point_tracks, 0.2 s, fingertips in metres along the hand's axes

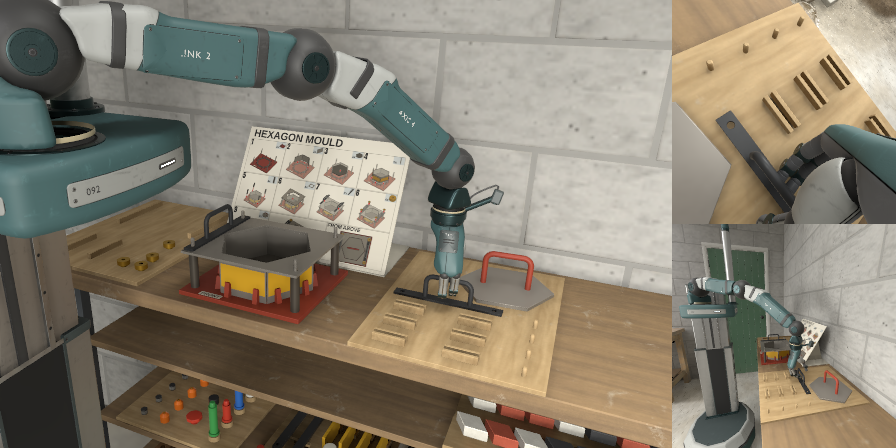R 225 109 1143, 12 55 83, -20 83 -52, 31, tips 15 24 125, 21 70 125, 4 70 125. Base. Camera 553, 3 -94 -35
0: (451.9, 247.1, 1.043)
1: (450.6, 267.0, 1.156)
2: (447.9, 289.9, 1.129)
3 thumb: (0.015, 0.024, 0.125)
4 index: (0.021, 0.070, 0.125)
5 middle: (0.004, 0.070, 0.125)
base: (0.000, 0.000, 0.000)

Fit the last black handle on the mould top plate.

0: (451.9, 247.3, 1.043)
1: (450.3, 269.5, 1.153)
2: (448.2, 287.4, 1.133)
3 thumb: (0.015, 0.031, 0.125)
4 index: (0.021, 0.065, 0.125)
5 middle: (0.004, 0.065, 0.125)
